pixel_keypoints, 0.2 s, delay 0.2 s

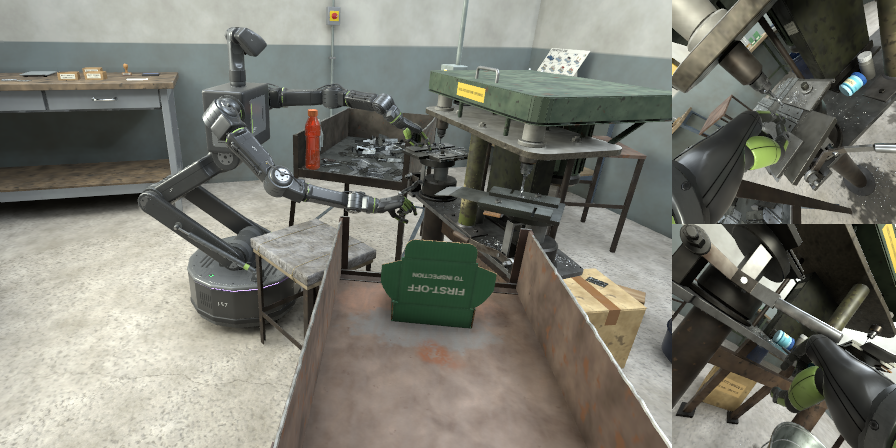R 281 -28 1668, 72 64 28, 69 -65 -31, 17, tips 15 24 124, 15 69 125, 6 44 74, -10 40 66, -21 39 60. L 313 -296 1764, 14 90 40, -99 12 8, 0, tips 33 -78 95, 29 -109 122, 6 -40 64, -10 -38 59, -22 -37 55. Base. Camera 1253, 2 -91 -41

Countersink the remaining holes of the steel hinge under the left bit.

R552453497569490498578478496t500500500i500500500m500500500r500500500l500500500 L581344509581388509586387509t500500500i499499500m500500500r500500500l500500500 B500500500
